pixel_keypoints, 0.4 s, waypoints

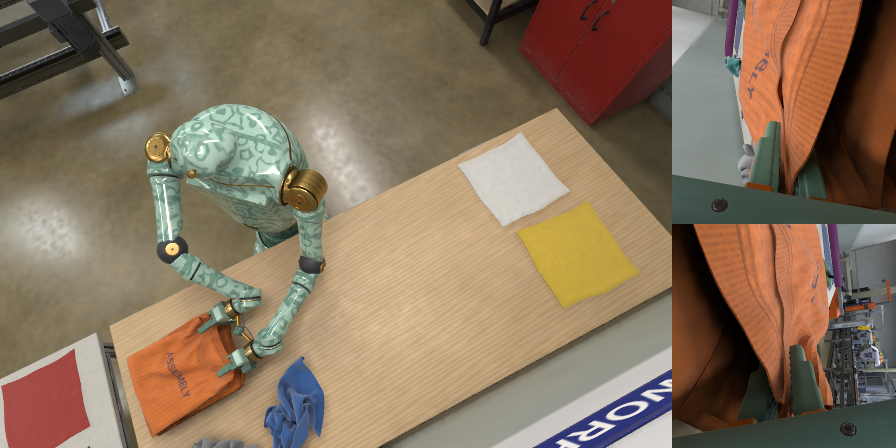R -454 364 1312, -80 57 18, -35 -20 -92, 12. L -373 489 1257, -80 58 19, 36 20 91, 8. Base. Camera 2189, -9 -36 -93

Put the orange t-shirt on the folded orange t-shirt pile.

R394629498372656502364656494 L414692498390718504382721493 B500500500
